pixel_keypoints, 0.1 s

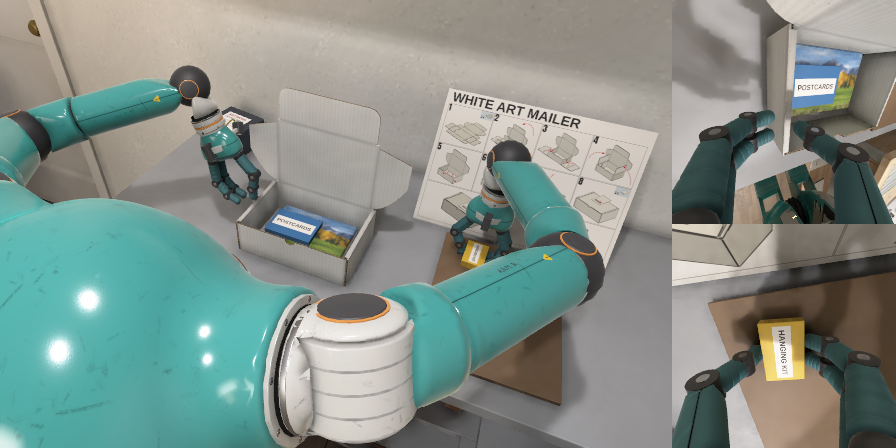R 297 62 973, -5 75 66, 89 33 -30, 41, tips 0 -30 145, 12 28 146, -12 28 146. L -189 -63 954, 33 81 49, 85 -4 -52, 20, tips 0 19 146, 12 -18 146, -12 -18 146. Base. Camera 1503, 5 -74 -67

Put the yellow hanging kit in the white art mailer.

R653478501628538498649550503t500514497i500490498m500492499 L383377500417452498401454502t500500500i500500500m500500500 B500500500
